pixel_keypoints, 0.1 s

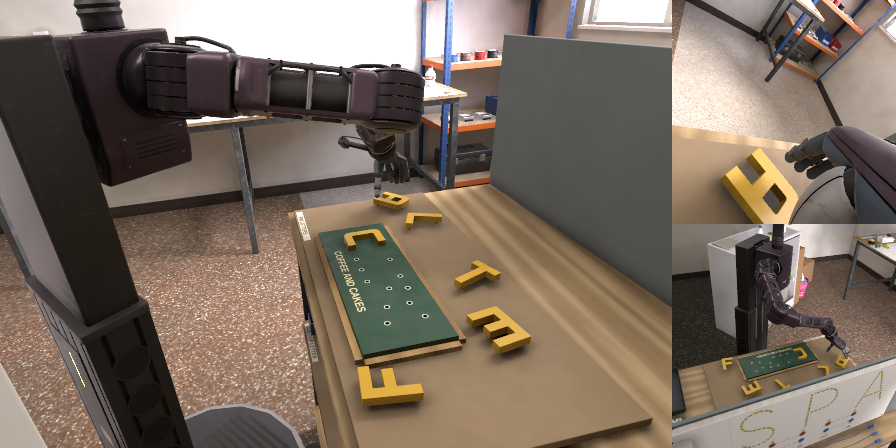R 123 -93 1071, 5 89 45, 47 -42 78, 81, tips 12 -12 103, 18 91 104, 3 91 105, -10 91 101, -24 88 85. Base. Camera 1341, -7 -89 -45

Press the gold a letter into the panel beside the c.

R552378530540457534562437523t500500500i500501500m500501500r500501500l500500500 B500500500
